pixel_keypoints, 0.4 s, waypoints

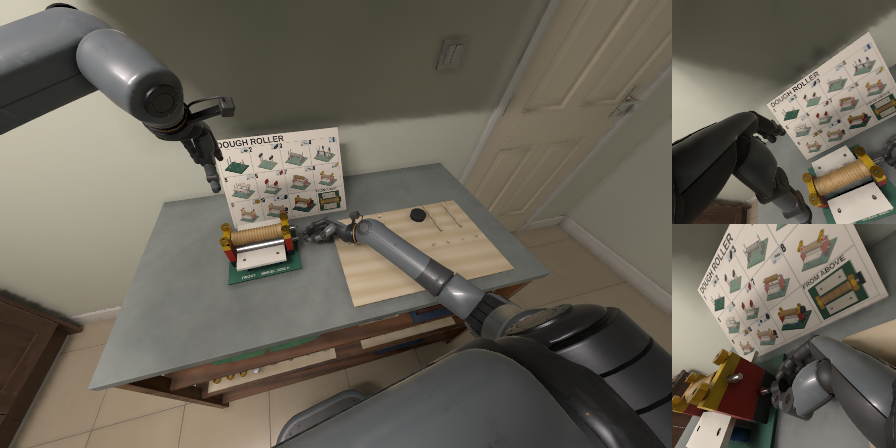R -90 40 750, -92 40 -3, -25 -51 83, 15, tips 17 31 123, 25 63 124, 6 62 124, -14 43 56. L -261 -116 484, 0 68 74, 37 68 -63, 96, tips 17 13 122, 29 -106 123, 6 -107 125, -18 -107 121. Base. Head -22 47. Camera 619, 0 -68 -74

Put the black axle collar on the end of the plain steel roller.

R505497496472519506471514490t502515496i500493498m500493497r500500500 L351332500 E495500
